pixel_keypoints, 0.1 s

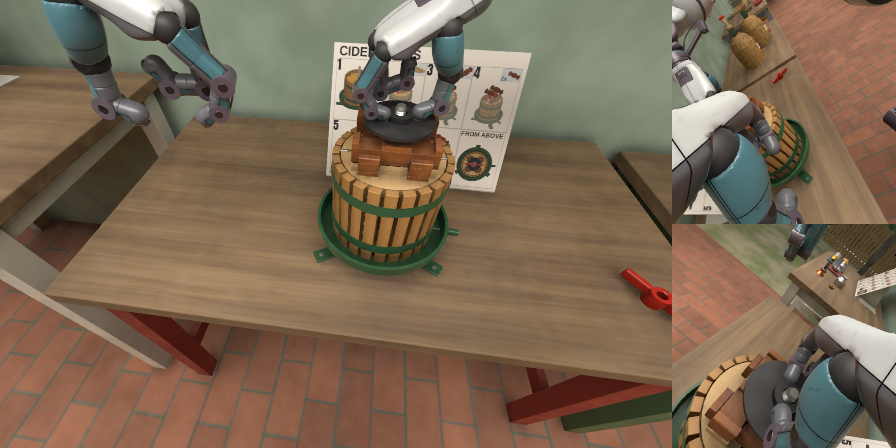R 91 -153 420, 0 64 77, -100 3 -3, 17, tips 26 32 134, 27 83 136, 9 56 78. L -170 -108 313, 0 64 76, -100 -3 2, 30, tips 24 -23 134, 24 -93 136, 9 -55 93. Base. Camera 503, 0 -64 -76

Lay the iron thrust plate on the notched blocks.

R579200509568344507554344508t502519492i503481491m500500500 L277139499320347499363349499t500500500i500500500m500500500
